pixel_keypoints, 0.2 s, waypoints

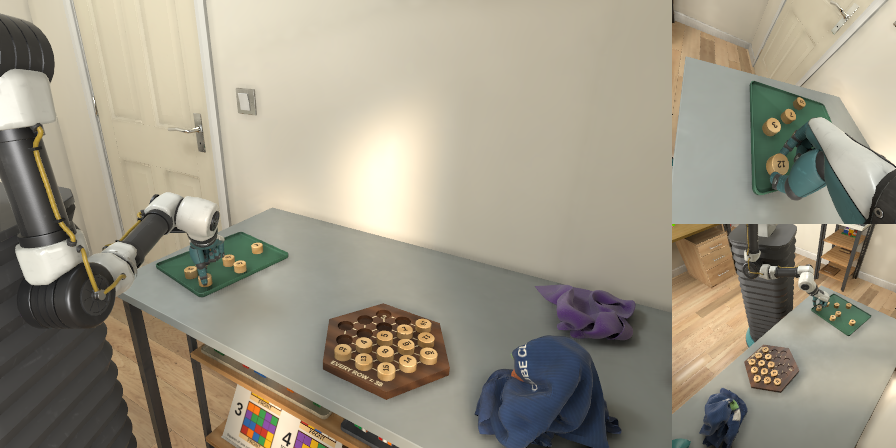R -323 125 1085, 1 92 40, -25 -39 89, 16, tips 15 24 124, 15 65 125, 7 44 67, -10 40 59, -21 40 54. Base. Camera 1359, -1 -92 -40

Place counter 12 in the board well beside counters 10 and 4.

R373490483378562489379555478t501513497i502488497m500500497r500501498l500500499 B500501500
